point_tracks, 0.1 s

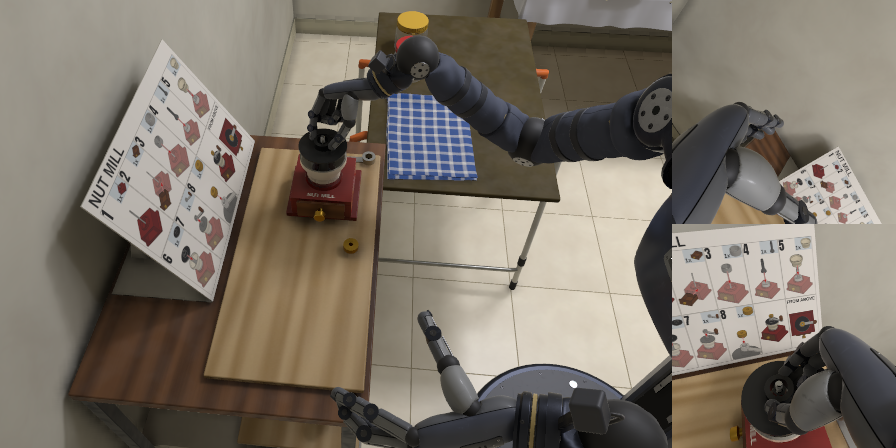R -23 -160 1031, -36 87 34, -81 -47 35, 16, tips 15 24 124, 15 69 126, 6 43 68, -10 41 60, -22 40 55. L 51 140 569, -60 -58 56, 75 -65 13, 96, tips 15 12 123, 21 -106 124, 4 -106 125, -13 -107 122, -28 -104 102. Base. Camera 900, -1 -61 -80
0: (346.4, 75.2, 0.991)
1: (330.5, 141.2, 1.025)
2: (314.9, 133.0, 1.038)
3: (0.015, 0.024, 0.124)
4: (0.015, 0.069, 0.126)
5: (0.006, 0.043, 0.068)
6: (-0.010, 0.041, 0.060)
7: (-0.022, 0.040, 0.055)
10: (470.1, 454.1, 0.502)
11: (425.8, 321.4, 0.576)
12: (342.4, 398.2, 0.561)
13: (0.015, 0.012, 0.123)
14: (0.021, -0.106, 0.124)
15: (0.004, -0.106, 0.125)
16: (-0.013, -0.107, 0.122)
17: (-0.028, -0.104, 0.102)
base: (0.000, 0.000, 0.000)

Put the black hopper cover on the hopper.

0: (346.2, 80.7, 1.001)
1: (327.4, 144.2, 1.037)
2: (318.1, 139.3, 1.045)
3: (0.016, 0.030, 0.124)
4: (0.015, 0.063, 0.125)
7: (-0.021, 0.040, 0.055)
10: (470.0, 454.3, 0.502)
11: (425.8, 321.6, 0.576)
12: (342.3, 398.4, 0.561)
